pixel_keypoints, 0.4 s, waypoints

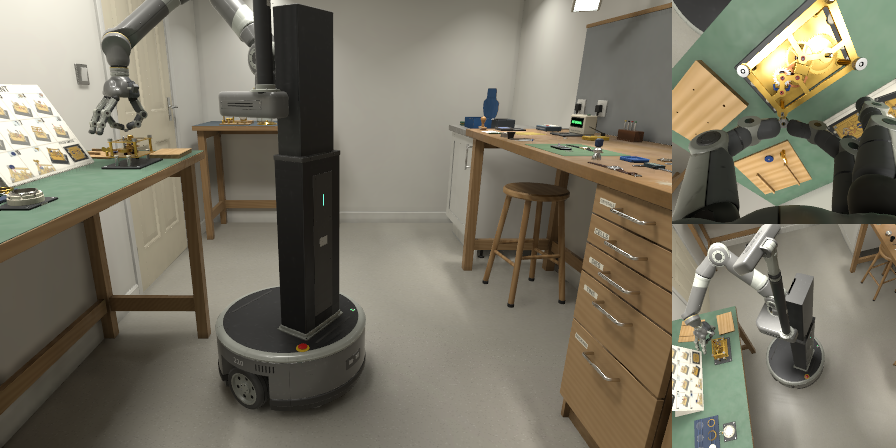R -743 -336 1534, -2 96 27, -64 19 -74, 7, tips 0 -17 158, 30 101 173, 0 14 160, -30 100 173. Base. Camera 1130, 0 -96 -30

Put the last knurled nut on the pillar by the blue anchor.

R288312505293365502288365507t500503499i500500500m500495497r500500500 B500500500
